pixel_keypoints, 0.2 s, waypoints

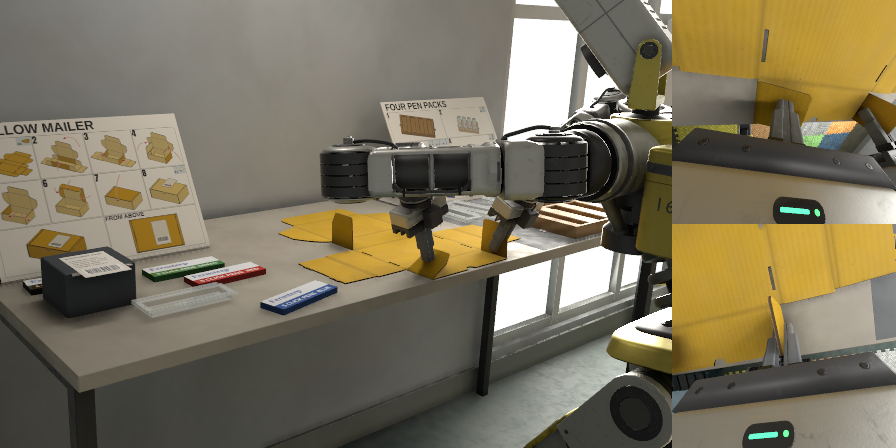R 341 43 1611, -30 78 54, 76 -15 63, 2. L 180 60 1493, 22 86 47, 73 -46 51, 0. Base. Camera 474, 4 -96 -26

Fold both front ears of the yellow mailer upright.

R683463501656531502661529499 L574449489587527489578535486 B500500500
